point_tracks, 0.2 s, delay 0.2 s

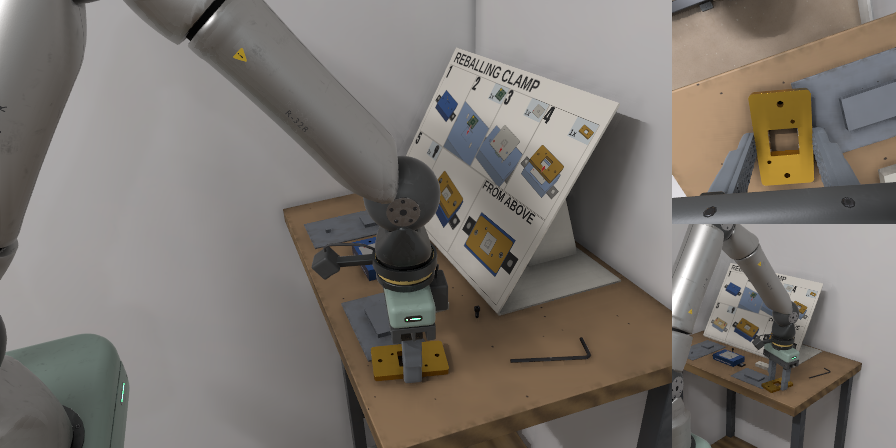R 89 159 673, 10 85 52, -3 -52 85, 49. Camera 482, -11 -87 -47
0: (404.2, 274.8, 0.611)
1: (412.3, 374.7, 0.644)
2: (403.9, 333.6, 0.703)

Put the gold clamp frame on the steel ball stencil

0: (403.0, 258.2, 0.602)
1: (410.9, 357.7, 0.638)
2: (402.8, 322.1, 0.691)
